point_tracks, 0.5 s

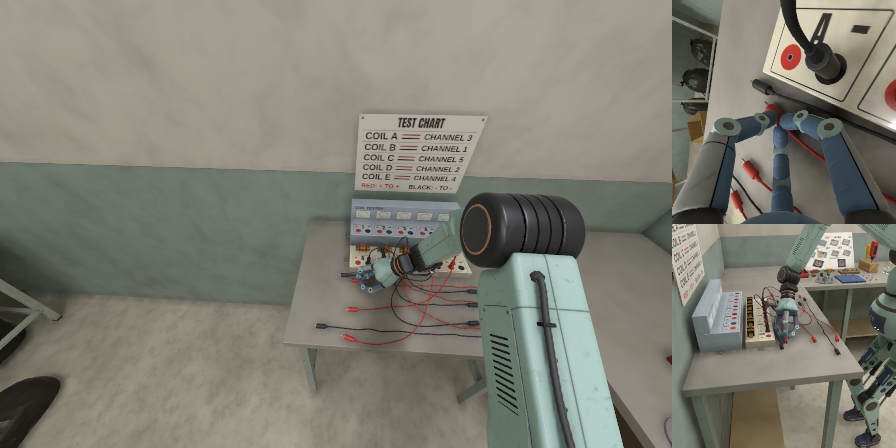R 92 202 795, -65 43 63, 71 65 29, 6, tips 0 -17 147, 7 -1 142, -9 0 143. Base. Camera 691, 0 -75 -66
0: (387.7, 269.6, 0.720)
1: (358.4, 277.6, 0.791)
2: (363.4, 281.9, 0.799)
3: (0.000, -0.017, 0.147)
4: (0.007, -0.001, 0.142)
5: (-0.009, 0.000, 0.143)
base: (0.000, 0.000, 0.000)

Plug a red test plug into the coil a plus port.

0: (389.8, 259.8, 0.689)
1: (359.3, 269.3, 0.761)
2: (364.2, 273.5, 0.768)
3: (0.000, -0.014, 0.146)
4: (-0.007, -0.003, 0.134)
5: (0.007, -0.005, 0.133)
